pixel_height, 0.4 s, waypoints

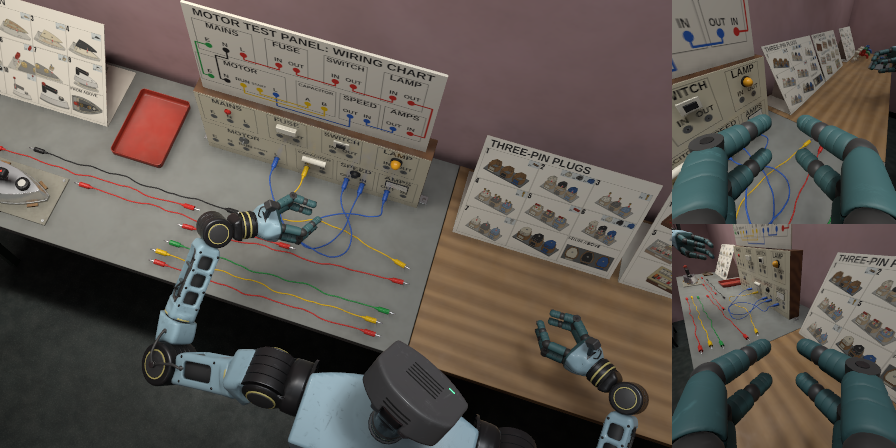R 503 1473 385, -57 29 77, 80 0 59, 22, tips 18 -19 131, 19 19 131, -19 19 131, -19 -19 131. L -23 1413 614, 92 29 27, 28 0 -96, 22, tips 19 19 131, 19 -19 131, -19 -20 131, -19 19 131. Base. Camera 1682, 2 92 39, 100 -2 0

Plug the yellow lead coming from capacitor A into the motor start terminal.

R547324209500500500501t500500500i500500500m500500500r500500500 L355233175500534506501t500500500i500500500m500500500r500500500
